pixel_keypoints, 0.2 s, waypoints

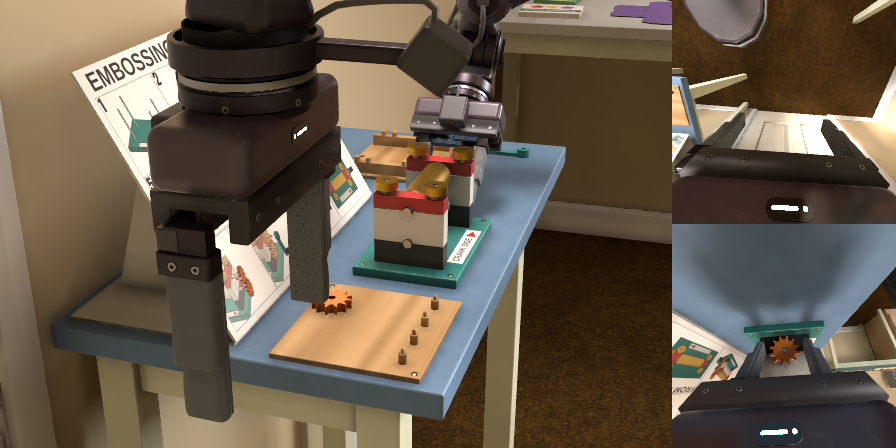R 135 -40 1224, -23 92 -33, 94 11 -33, 54. L -36 54 495, 3 92 39, -35 37 -86, 110. Base. Camera 484, -2 -92 -39

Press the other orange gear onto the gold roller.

R625321501 L413313500368757500476576500 B500500500
